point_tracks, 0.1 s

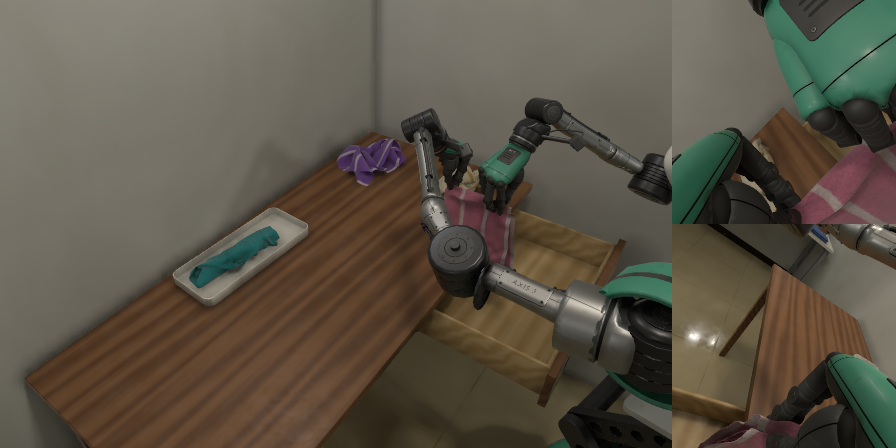R 355 -35 1151, -1 81 59, -80 35 -48, 0, tips 13 34 125, 23 48 125, 6 50 126, -10 43 56, -22 41 51. L 277 -96 1228, 8 74 66, -76 48 -44, 0, tips 13 -35 125, 20 -47 125, 7 -48 126, -10 -43 56, -22 -42 51. Base. Camera 1708, -4 -78 -62
0: (508.7, 158.8, 1.080)
1: (500.5, 205.5, 1.155)
2: (494.5, 208.6, 1.146)
3: (0.013, 0.034, 0.125)
4: (0.023, 0.048, 0.125)
5: (0.006, 0.050, 0.126)
6: (-0.010, 0.043, 0.056)
7: (-0.022, 0.041, 0.051)
10: (457.3, 137.9, 1.148)
11: (450.9, 183.7, 1.224)
12: (456.5, 179.8, 1.232)
13: (0.013, -0.035, 0.125)
14: (0.020, -0.047, 0.125)
15: (0.007, -0.048, 0.126)
16: (-0.010, -0.043, 0.056)
17: (-0.022, -0.042, 0.051)
base: (0.000, 0.000, 0.000)

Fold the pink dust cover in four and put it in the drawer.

0: (510.2, 158.8, 1.080)
1: (502.0, 205.5, 1.156)
2: (496.1, 208.6, 1.146)
3: (0.019, 0.065, 0.111)
4: (0.019, 0.034, 0.119)
5: (0.005, 0.036, 0.117)
6: (-0.010, 0.042, 0.056)
7: (-0.021, 0.041, 0.051)
10: (458.6, 138.0, 1.149)
11: (452.1, 183.7, 1.224)
12: (457.7, 179.9, 1.233)
13: (0.019, -0.066, 0.111)
14: (0.019, -0.035, 0.119)
15: (0.004, -0.033, 0.117)
16: (-0.010, -0.043, 0.055)
17: (-0.021, -0.041, 0.052)
